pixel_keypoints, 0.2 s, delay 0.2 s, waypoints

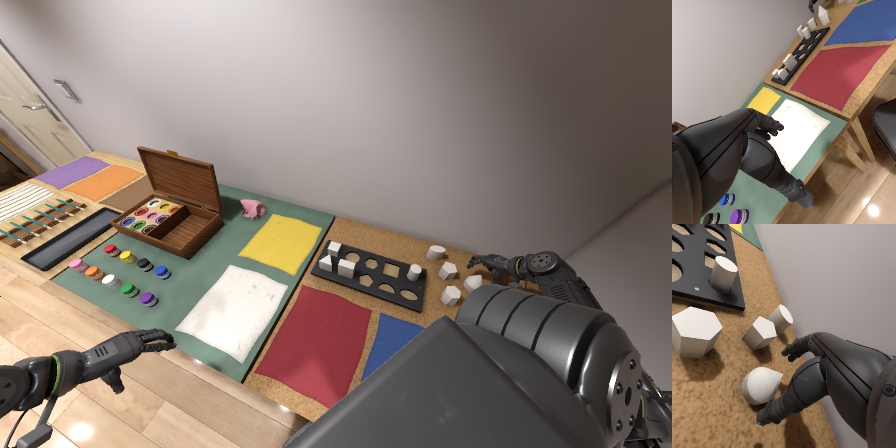R 477 171 735, 0 69 73, -40 -67 63, 76, tips 12 -5 105, 20 84 105, 6 84 105, -9 34 55, -18 33 50. L -389 290 460, 0 69 72, -60 58 -55, 81, tips 13 10 103, 18 -89 104, 3 -90 105, -11 -90 102, -24 -88 86. Base. Camera 1495, 0 -69 -72

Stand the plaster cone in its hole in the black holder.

R662545504653594508633562500t500501500i500500500m500500500l500500500 L266684498283746499335677499t500500500i500500500m500500500l500500500 B500499500
